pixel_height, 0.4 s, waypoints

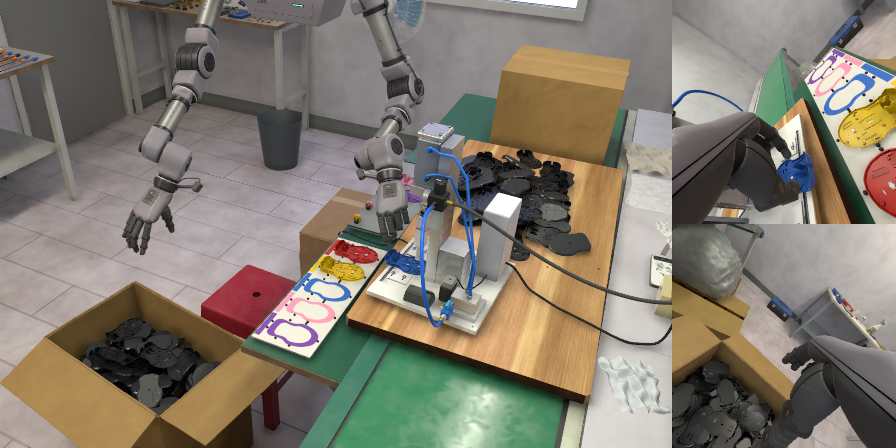R -462 912 1352, -9 99 5, -52 0 -86, 96, tips 15 -12 123, 26 105 124, 5 106 125, -16 106 122, -40 102 103. L 162 846 1283, 27 95 -17, 21 12 97, 17, tips 15 -24 124, 22 -68 125, 5 -44 74, -11 -40 65, -27 -37 59. Base. Camera 963, 1 53 85, 100 -2 0

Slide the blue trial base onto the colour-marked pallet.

R155238051 L390238119503509495501t500501501i500498502m500500501r500500501l500499500 B500500500
